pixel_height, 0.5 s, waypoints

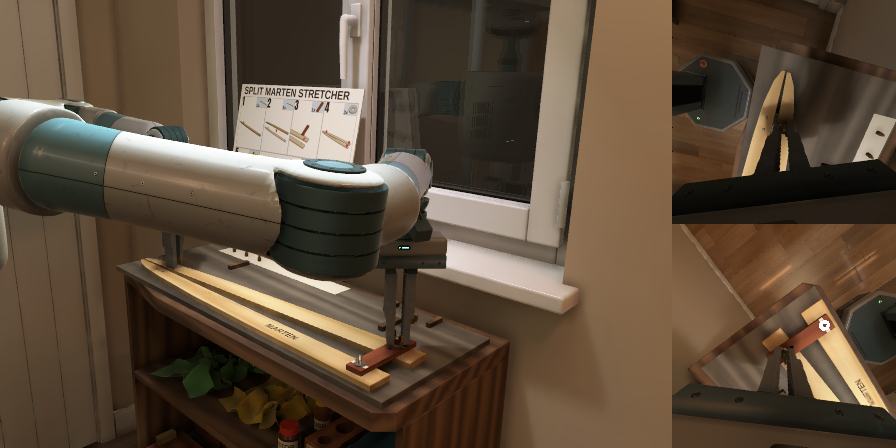R 103 401 844, 0 100 0, -100 0 -3, 12. L -354 410 1232, 0 100 0, 37 0 93, 12. Base. Camera 453, 0 25 97, 100 -1 0

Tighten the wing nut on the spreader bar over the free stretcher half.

R396334052500481500527 L173258043500480500527 B500500500
